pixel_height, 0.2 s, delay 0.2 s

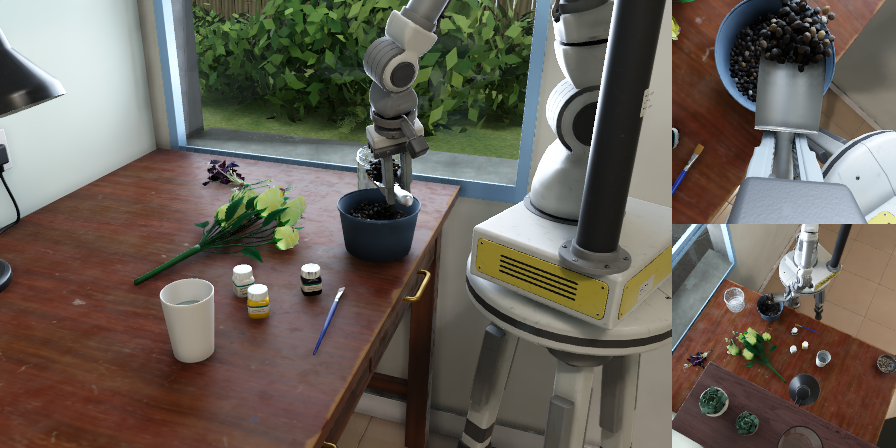R 100 418 1009, 10 94 31, 96 -17 22, 17. Camera 567, 0 42 91, 100 1 0

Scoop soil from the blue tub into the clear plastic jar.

R397189157516501504484
